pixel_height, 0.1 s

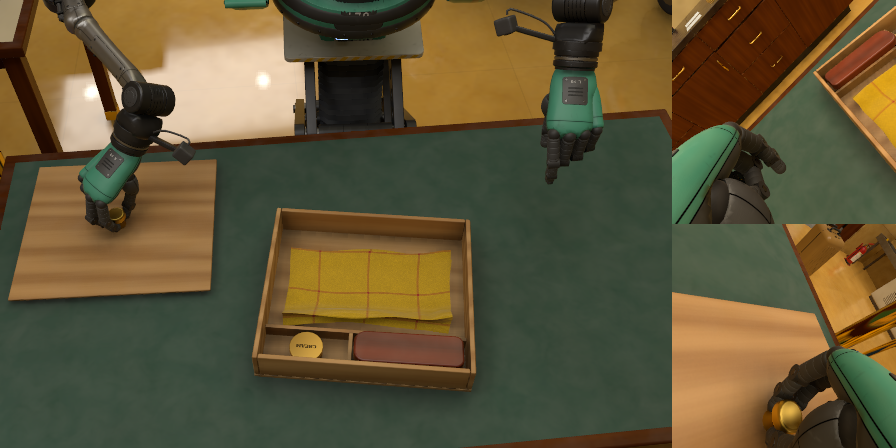R -361 977 810, -8 99 7, -67 0 -74, 10, tips 15 35 123, 25 61 125, 5 59 124, -10 41 56, -22 42 51. L 315 812 788, 1 100 1, 8 -1 100, 38, tips 15 -10 124, 15 -83 125, 6 -43 74, -10 -41 66, -21 -39 60. Base. Camera 1008, 0 78 63, 100 0 0

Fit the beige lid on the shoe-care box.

R117214036500500500490t501515495i498490497m500494498r500502500l501500500 L548157196500500500499t500500500i500500500m500500500l500500500 B500500500
